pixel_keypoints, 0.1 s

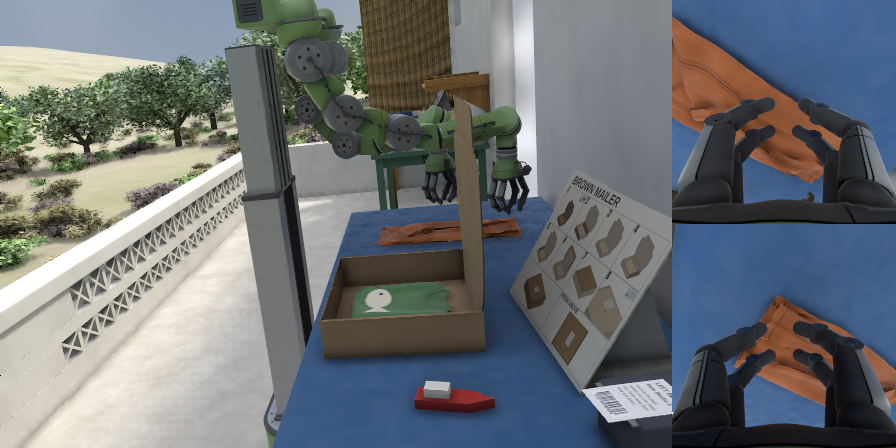R 511 -48 1701, 11 96 26, -88 22 -41, 28, tips 18 -26 146, 18 18 145, -18 18 145, -18 -18 145. L 340 -81 1852, 11 96 26, 88 -22 42, 25, tips 18 23 146, 18 -18 146, -18 -18 145, -18 18 146. Base. Camera 544, -12 -96 -26

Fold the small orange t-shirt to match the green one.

R670417498676475495666478500t500509498i500492497m500492497r500508497 L611406498621458498607463499t500501500i500494501m500494501r500506501
